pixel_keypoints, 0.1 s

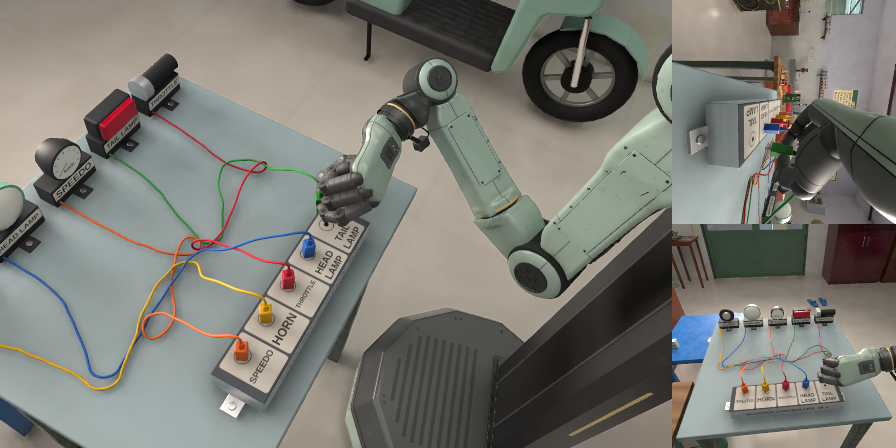R -32 -34 899, -87 38 31, 8 73 -67, 3, tips 21 39 129, 24 70 132, 8 53 76, -14 51 68. Base. Camera 827, 13 -55 -83

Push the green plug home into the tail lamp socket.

R553435517483469504485483508t504520490i504480488m500500500r500500500 B500500500
